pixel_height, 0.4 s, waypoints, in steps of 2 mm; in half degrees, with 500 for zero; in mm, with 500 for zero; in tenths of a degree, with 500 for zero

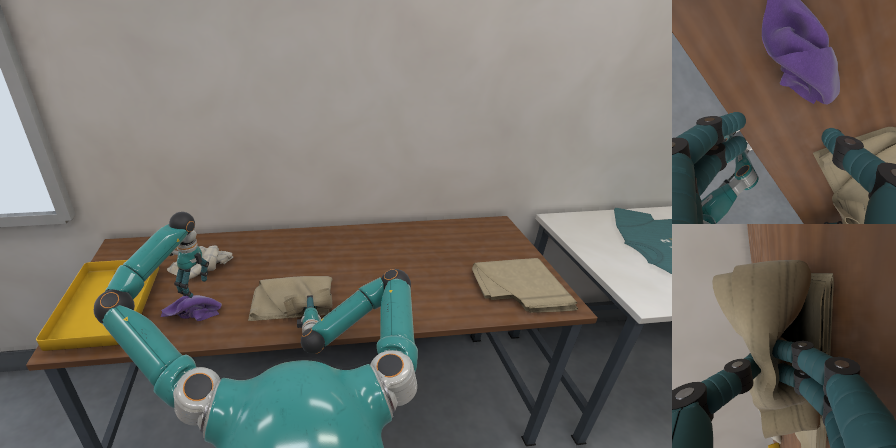R -89 1027 1137, -9 30 95, 3 95 -30, 4, tips 0 -24 144, 12 -4 144, -12 -2 145. L -456 903 1105, 0 100 1, 40 -1 92, 65, tips 0 42 146, 12 -40 147, -12 -40 147. Base. Camera 1877, 0 52 85, 100 0 0

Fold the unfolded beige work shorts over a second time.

R309307424499500499496t500520493i500492495m500490494 L195284487500500500499t500500500i500500500m500500500 B500500500
